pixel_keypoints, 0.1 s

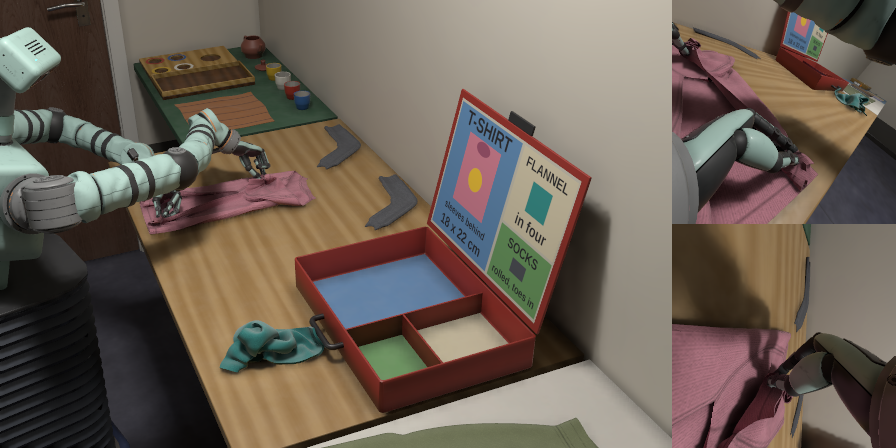R -187 -118 2294, 45 89 4, 70 -37 61, 0, tips 16 31 105, 14 42 105, 5 38 53. L -418 -22 2156, -7 80 -59, -99 -13 -7, 0, tips 12 -30 105, 18 -41 105, 3 -40 105. Base. Camera 1882, -2 -86 -51

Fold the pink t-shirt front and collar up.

R405367502423431502431425504t503539475i509463473m500500500 L336428500t506459475i496526484m502511493
